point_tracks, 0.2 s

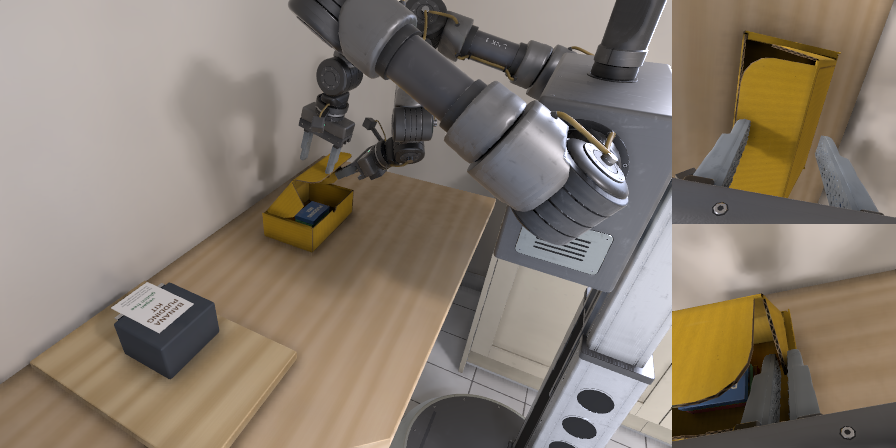R 16 -135 1105, -74 25 62, 45 -50 74, 9. L -44 -145 963, -25 73 63, -83 -49 25, 60. Base. Camera 1517, 3 -83 -55
0: (377.4, 156.2, 1.031)
1: (338.5, 174.2, 1.094)
2: (343.2, 169.7, 1.116)
10: (328.5, 113.5, 0.887)
11: (302.1, 152.3, 0.973)
12: (330.5, 168.1, 0.953)
base: (0.000, 0.000, 0.000)

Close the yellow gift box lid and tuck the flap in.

0: (377.3, 155.3, 1.033)
1: (338.1, 174.3, 1.094)
2: (344.0, 168.7, 1.121)
10: (328.3, 120.2, 0.894)
11: (302.0, 158.0, 0.980)
12: (330.1, 173.9, 0.960)
